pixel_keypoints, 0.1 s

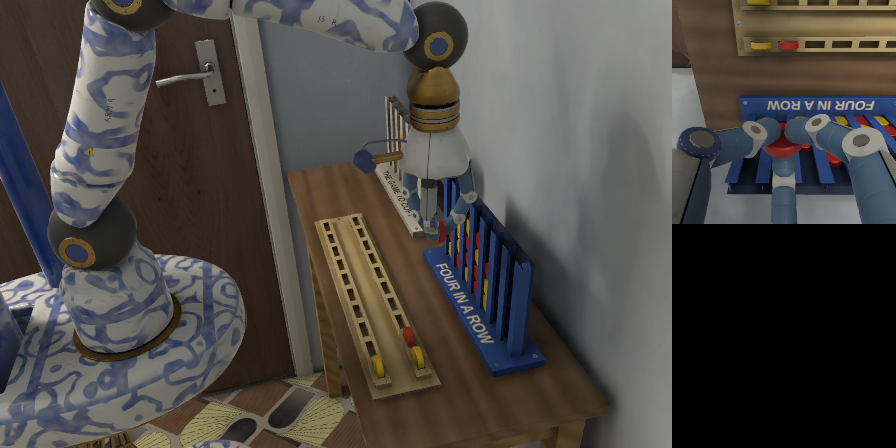R 132 3 791, 10 83 54, 31 -54 78, 8, tips 0 -12 145, 9 4 144, -13 7 146. Base. Camera 1425, -9 -83 -54

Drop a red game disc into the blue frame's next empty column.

R637357495633487500635474491t500502499i496502499m508493495 B500500500
